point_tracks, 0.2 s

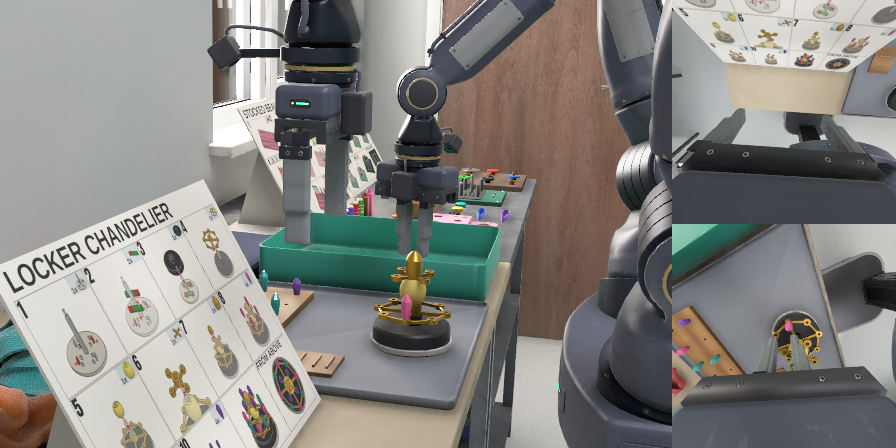R 112 34 1336, -3 98 22, 83 15 -54, 18. L -17 -8 843, -2 97 22, 27 -21 94, 110. Base. Camera 461, 2 -97 -22
0: (416.6, 164.0, 1.309)
1: (401.0, 244.3, 1.346)
2: (424.2, 248.6, 1.325)
10: (318.8, 81.6, 0.817)
11: (335.9, 201.3, 0.905)
12: (294.7, 230.1, 0.782)
base: (0.000, 0.000, 0.000)

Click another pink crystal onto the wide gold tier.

0: (378.8, 162.4, 1.308)
1: (361.9, 243.7, 1.341)
2: (390.9, 246.4, 1.328)
10: (318.0, 81.8, 0.817)
11: (335.1, 201.5, 0.905)
12: (293.9, 230.3, 0.782)
